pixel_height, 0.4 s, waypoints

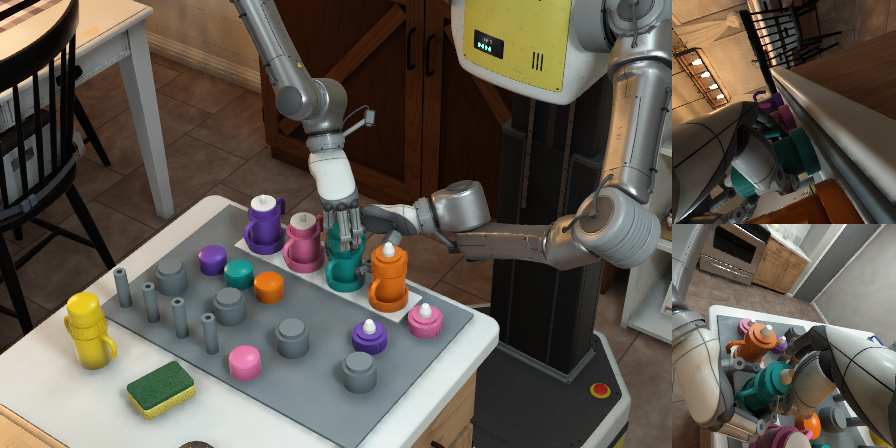R -22 1240 1507, 0 100 -1, 19 -1 -98, 51, tips 13 16 134, 27 83 136, 7 83 136, -11 47 59. L -20 1312 1512, -69 32 -65, 69 0 -72, 53, tips 13 -14 134, 25 -83 136, 7 -83 136, -11 -83 132. Base. Camera 1366, -2 63 78, 100 3 0

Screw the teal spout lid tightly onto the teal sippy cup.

R344235115500500500486t503534492i497484497m500484495r500499502 L346260054500500500482t508442477i497533490m499518494r500507499 B500500500
